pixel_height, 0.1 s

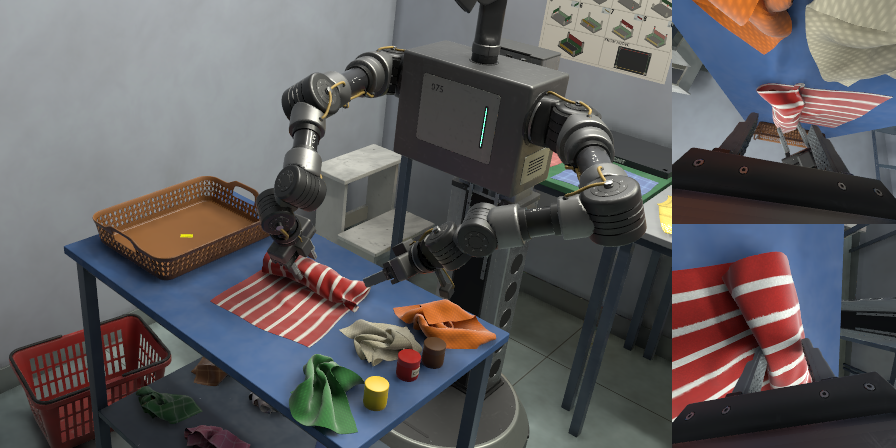R -12 889 1483, 31 85 42, 50 -53 69, 49. L 154 843 1380, -55 67 51, -68 -1 -73, 70. Base. Camera 947, 3 47 88, 100 -7 0

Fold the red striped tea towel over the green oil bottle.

R306261060503500498460 L381275103500500500500 B500500500
